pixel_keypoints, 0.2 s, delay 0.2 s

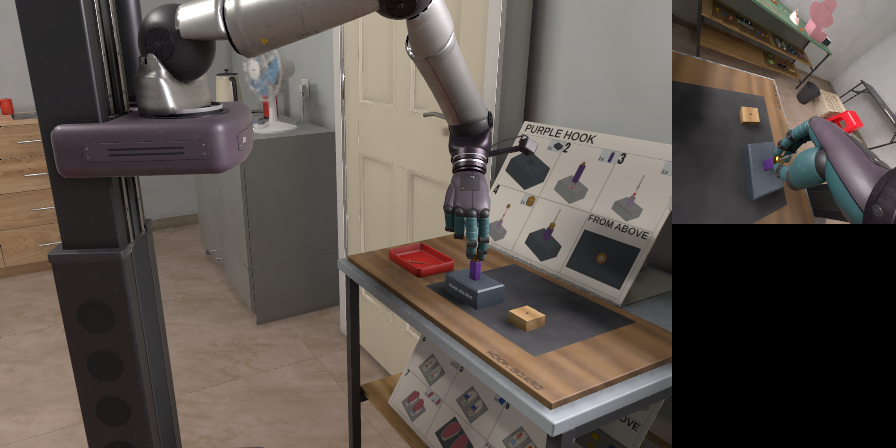R 246 46 971, 4 95 32, -21 32 -92, 7, tips 15 35 124, 25 57 126, 6 56 124, -10 43 56, -22 42 51. Base. Camera 461, -3 -95 -32

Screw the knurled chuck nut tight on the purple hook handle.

R642439501643537491633539512t504515495i497491496m500498499r500500500l501500500 B500500500
